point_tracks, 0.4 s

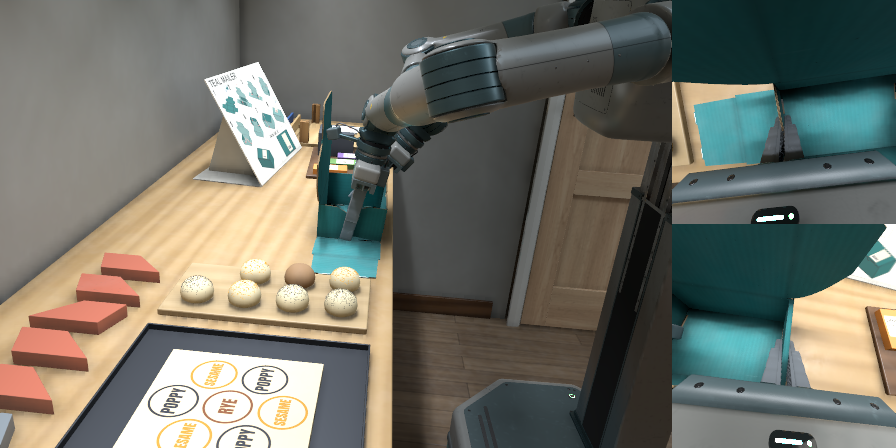R 47 -71 1406, -66 68 33, 8 -37 93, 8. L 23 19 1219, -27 89 38, 7 -37 93, 4. Base. Camera 489, 5 -93 -37
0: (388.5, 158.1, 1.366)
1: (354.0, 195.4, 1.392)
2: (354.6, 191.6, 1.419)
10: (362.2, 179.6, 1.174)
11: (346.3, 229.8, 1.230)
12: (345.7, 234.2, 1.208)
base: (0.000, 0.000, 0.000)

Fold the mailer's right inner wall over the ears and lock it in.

0: (387.0, 166.1, 1.374)
1: (353.0, 202.7, 1.404)
2: (353.4, 199.9, 1.422)
10: (367.6, 157.7, 1.151)
11: (351.7, 206.7, 1.222)
12: (350.3, 215.4, 1.180)
